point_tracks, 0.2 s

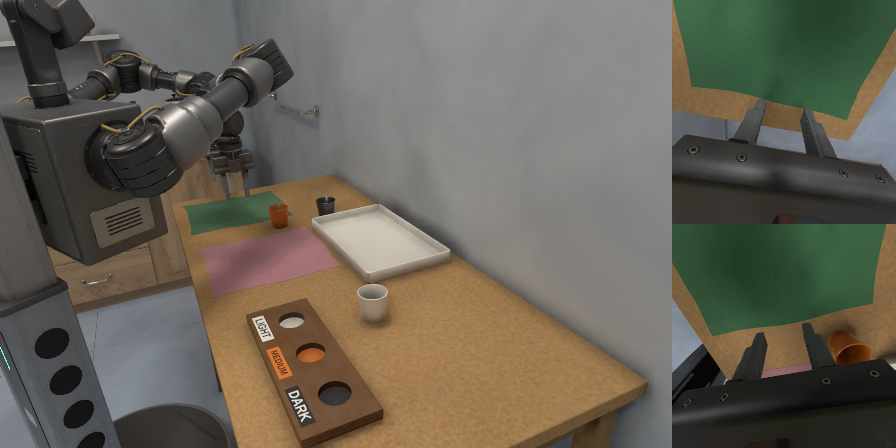R -287 -88 1340, 6 92 40, 92 -20 32, 45. L -375 -159 1518, 6 92 40, -92 20 -32, 45. Base. Camera 526, -6 -92 -40
0: (230.1, 152.6, 1.292)
1: (225.2, 194.9, 1.329)
2: (247.5, 190.8, 1.350)
10: (215.2, 138.8, 1.470)
11: (211.3, 176.4, 1.507)
12: (231.1, 173.0, 1.528)
base: (0.000, 0.000, 0.000)

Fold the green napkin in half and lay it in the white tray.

0: (231.7, 158.6, 1.294)
1: (226.7, 200.7, 1.330)
2: (248.9, 196.4, 1.353)
10: (216.5, 143.2, 1.483)
11: (212.7, 180.5, 1.520)
12: (232.2, 177.0, 1.542)
base: (0.000, 0.000, 0.001)
